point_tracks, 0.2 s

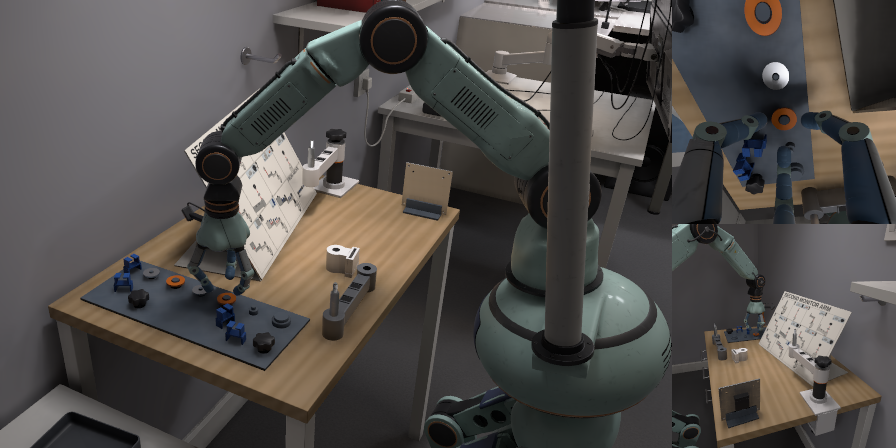R -207 108 1232, -4 88 48, 91 -16 37, 45, tips 0 -31 147, 27 15 146, -27 15 146. Base. Camera 1529, 5 -88 -48
0: (221.9, 224.8, 1.174)
1: (207.2, 284.4, 1.219)
2: (241.3, 277.7, 1.244)
3: (0.000, -0.031, 0.147)
4: (0.027, 0.015, 0.146)
5: (-0.027, 0.015, 0.146)
base: (0.000, 0.000, 0.000)

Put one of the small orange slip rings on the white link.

0: (222.3, 228.6, 1.178)
1: (207.1, 287.8, 1.223)
2: (241.4, 281.2, 1.248)
4: (0.027, 0.016, 0.146)
5: (-0.027, 0.016, 0.146)
